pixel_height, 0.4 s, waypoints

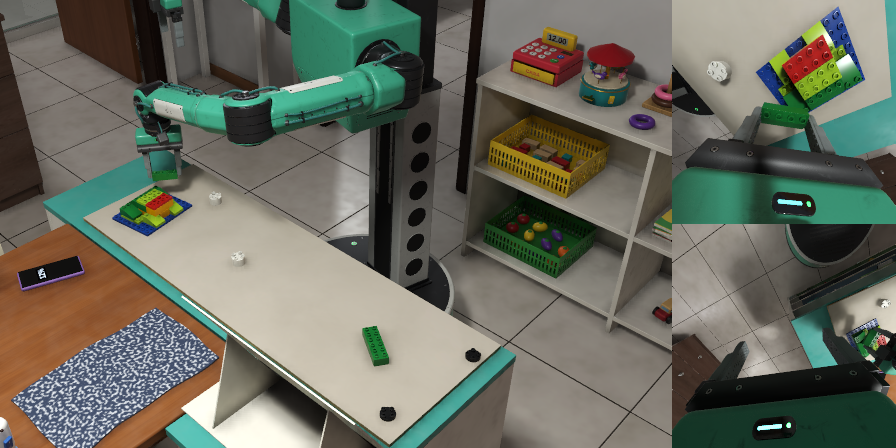R -459 900 2112, 1 100 0, 51 0 -86, 110. L -452 1126 1771, 0 100 -1, -99 0 -16, 63. Base. Camera 1224, -1 59 81, 100 1 0

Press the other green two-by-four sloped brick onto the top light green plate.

R171034324 L153179098500439501490 B500500500
